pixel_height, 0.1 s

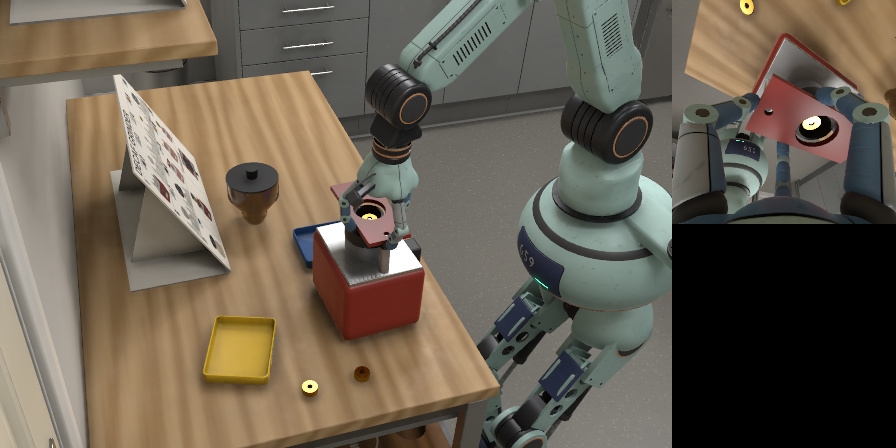R 93 783 1004, -3 100 7, -38 -7 92, 76, tips 0 -39 146, 43 23 147, -43 23 147. Base. Camera 1002, 1 61 79, 100 -2 0

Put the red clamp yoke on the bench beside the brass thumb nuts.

R380221229496500498485t500510498i482492497m517494498 B500500500
